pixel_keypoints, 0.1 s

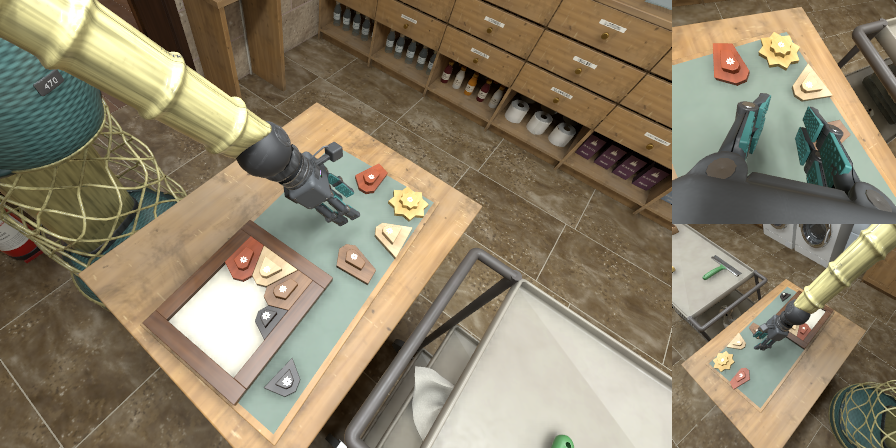R 14 -40 701, 55 33 77, 19 85 -50, 45. Camera 676, 7 -52 -85

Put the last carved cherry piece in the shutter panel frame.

R479425512507438516518475520
